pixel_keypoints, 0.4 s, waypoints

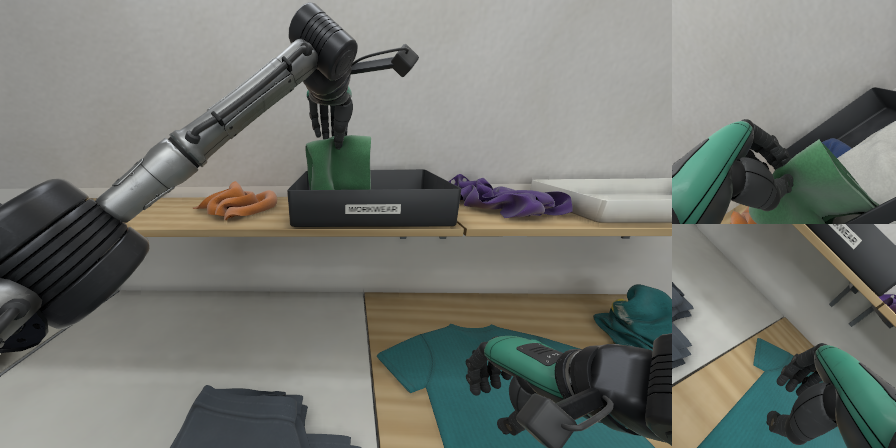R 209 241 364, -2 88 48, -22 -47 85, 32, tips 15 23 125, 21 70 125, 4 71 125, -13 71 122, -27 72 110. L 8 -162 529, 3 65 76, -3 76 -65, 5, tips 12 -40 122, 20 -59 126, 4 -62 127, -13 -55 123, -28 -55 109. Base. Head 8 12. Camera 1336, -2 -94 -33

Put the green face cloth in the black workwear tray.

R685677500667795505642739495t500500499i500499500m500500499r500500500l500500500 L503284508504384510504376503t506480492i500514495m500511495r500501499l500500500 B500500500 E500501
